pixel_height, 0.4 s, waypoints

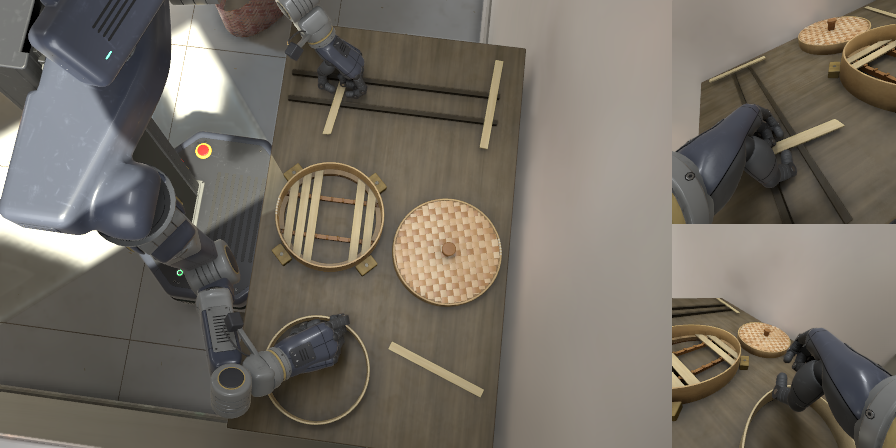R -29 1326 117, 26 86 44, 91 -38 19, 9, tips 17 30 106, 18 64 108, 6 44 74, -10 40 66, -21 39 59. L -6 1454 610, -11 93 -36, -96 0 29, 11, tips 18 -28 106, 17 -66 108, 6 -43 74, -10 -40 66, -21 -39 60. Base. Camera 1463, -1 98 22, 100 1 0

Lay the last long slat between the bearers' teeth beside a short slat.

R326319137500500500501t501500500i500500500m500500500r500500499l500500500 L339094008500500500491t500495500i501508500m500500500r500500500l500500500
